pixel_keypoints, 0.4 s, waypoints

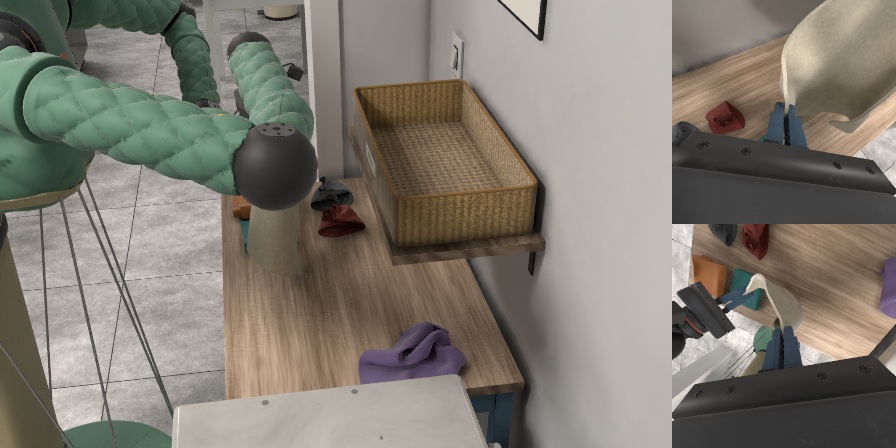R -134 -164 1686, 12 72 69, 70 43 -57, 3. L -138 -101 1874, 76 65 -2, -52 59 -61, 4. Base. Camera 1871, -3 -85 -52

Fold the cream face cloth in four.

R419322486427387489433391492 L400363493430429495439418496 B500500500
